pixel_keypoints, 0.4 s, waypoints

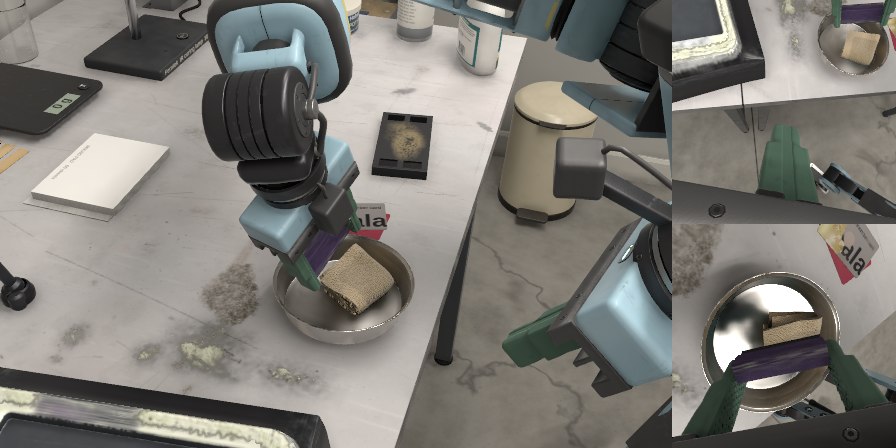R -7 26 732, 25 53 81, 55 -77 34, 65. L 126 79 478, -46 43 78, 60 -50 62, 0. Camera 567, 1 -78 -63

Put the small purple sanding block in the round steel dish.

R467454509469586521522510505 L838577500
